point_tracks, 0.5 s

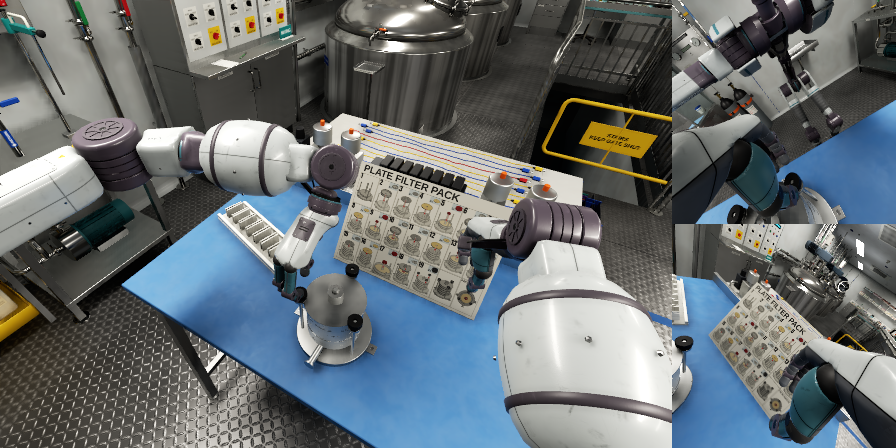R 270 94 675, -1 73 68, 14 -67 73, 47, tips 22 24 153, 30 91 154, 6 92 155. L -79 118 713, -3 72 69, 47 -60 65, 33, tips 24 -30 153, 30 -86 155, 5 -82 153. Base. Camera 773, 2 -73 -68
0: (489.3, 226.2, 0.593)
1: (472.4, 283.1, 0.650)
2: (467.4, 257.4, 0.699)
3: (0.022, 0.024, 0.153)
4: (0.030, 0.091, 0.154)
5: (0.006, 0.092, 0.155)
10: (294.4, 239.7, 0.631)
11: (304.3, 270.0, 0.731)
12: (290.6, 287.9, 0.696)
13: (0.024, -0.030, 0.153)
14: (0.030, -0.086, 0.155)
15: (0.005, -0.082, 0.153)
base: (0.000, 0.000, 0.000)

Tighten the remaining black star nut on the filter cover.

0: (488.9, 225.9, 0.594)
1: (472.1, 282.8, 0.651)
2: (467.2, 257.2, 0.699)
3: (0.021, 0.024, 0.153)
5: (0.006, 0.092, 0.154)
10: (289.9, 219.5, 0.638)
11: (295.5, 249.3, 0.744)
12: (291.5, 272.9, 0.696)
13: (0.022, -0.025, 0.153)
14: (0.030, -0.091, 0.155)
15: (0.006, -0.091, 0.154)
